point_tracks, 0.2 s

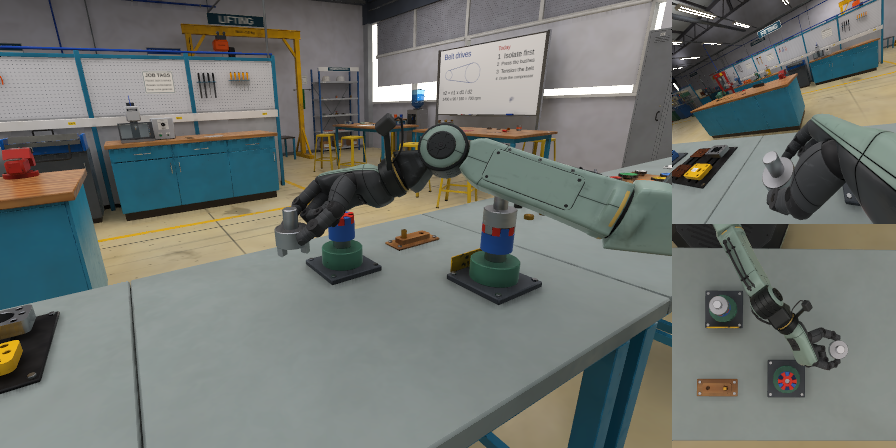R -65 7 602, -69 70 -19, -49 -26 83, 30, tips 19 22 148, 20 89 150, 8 54 76, -13 51 67. Camera 336, -4 -95 -31
0: (345.5, 177.8, 0.624)
1: (301.7, 231.6, 0.581)
2: (289.6, 223.4, 0.622)
3: (0.019, 0.022, 0.148)
4: (0.020, 0.089, 0.150)
5: (0.008, 0.054, 0.076)
6: (-0.013, 0.051, 0.067)

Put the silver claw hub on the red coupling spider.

0: (359.6, 163.6, 0.663)
1: (320.7, 212.9, 0.619)
2: (310.2, 208.6, 0.647)
3: (0.022, 0.058, 0.139)
4: (0.025, 0.054, 0.140)
5: (0.008, 0.053, 0.076)
6: (-0.013, 0.051, 0.068)
